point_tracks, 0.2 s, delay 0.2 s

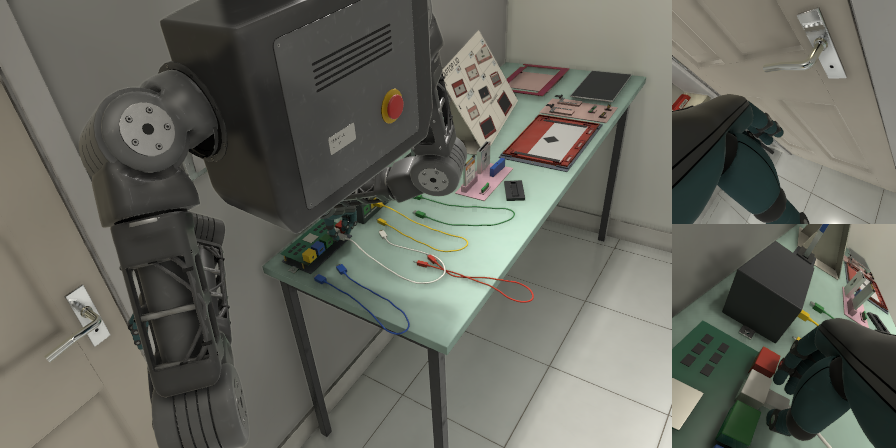R 14 24 1511, 12 78 62, 64 -54 55, 25, tips 14 28 124, 24 68 125, 7 66 125, -10 40 65. L -309 194 1042, 15 80 58, 96 -25 10, 96, tips 15 12 123, 21 -106 124, 4 -106 125, -13 -107 122. Base. Camera 949, -14 -81 -58
0: (334.9, 196.5, 1.437)
1: (334.8, 236.1, 1.498)
2: (345.1, 227.3, 1.523)
3: (0.014, 0.028, 0.124)
4: (0.024, 0.068, 0.125)
5: (0.007, 0.066, 0.125)
6: (-0.010, 0.040, 0.065)
10: (151.1, 277.8, 0.973)
11: (202.8, 316.7, 1.048)
12: (142.2, 333.2, 1.036)
13: (0.015, 0.012, 0.123)
14: (0.021, -0.106, 0.124)
15: (0.004, -0.106, 0.125)
16: (-0.013, -0.107, 0.122)
base: (0.000, 0.000, 0.000)

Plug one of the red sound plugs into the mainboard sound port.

0: (350.8, 192.3, 1.401)
1: (350.4, 233.3, 1.462)
2: (359.9, 224.3, 1.487)
3: (0.015, 0.028, 0.124)
4: (0.024, 0.067, 0.126)
5: (0.007, 0.067, 0.125)
6: (-0.010, 0.041, 0.066)
10: (151.2, 277.7, 0.973)
11: (202.8, 316.7, 1.048)
12: (142.3, 333.2, 1.036)
base: (0.000, 0.000, 0.001)
